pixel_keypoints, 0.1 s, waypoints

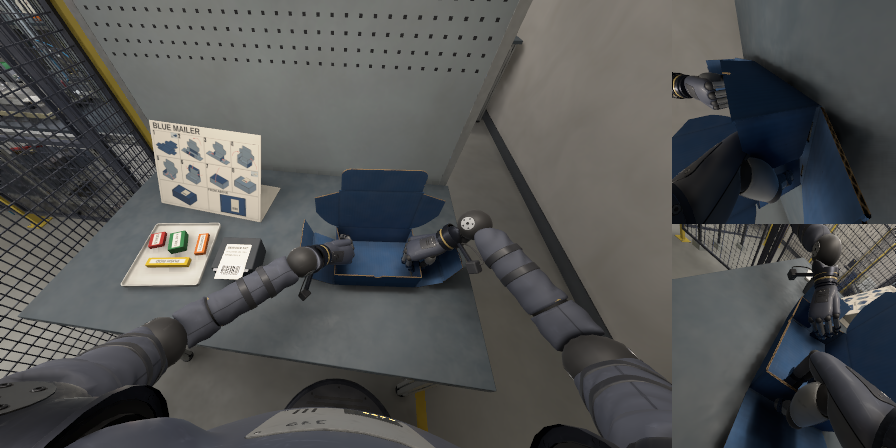R 235 134 721, 5 63 77, -100 -3 8, 0, tips 13 38 123, 18 50 123, 5 50 126, -12 50 123, -28 49 109. L 10 76 776, -4 -24 97, -98 -16 -8, 0, tips 16 -42 122, 18 -54 126, 3 -51 125, -12 -47 121, -28 -48 109. Base. Head 4 51. Camera 680, 0 -63 -78

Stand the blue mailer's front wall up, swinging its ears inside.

R587539495581572494574572495t508529487i502488495m500492496r501494497l498500500 L503557514499533512505534511t503475488i501520491m502508496r501502499l500500500 B500500500 E497500
